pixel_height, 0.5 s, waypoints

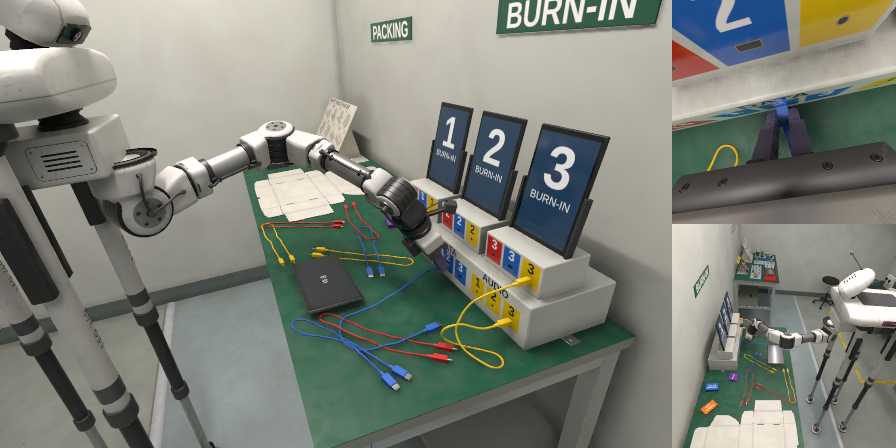R 200 497 737, 46 88 14, 29 0 -96, 14. Base. Camera 546, -4 45 89, 100 10 0

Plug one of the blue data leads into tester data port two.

R439263049500500500510 B500500500
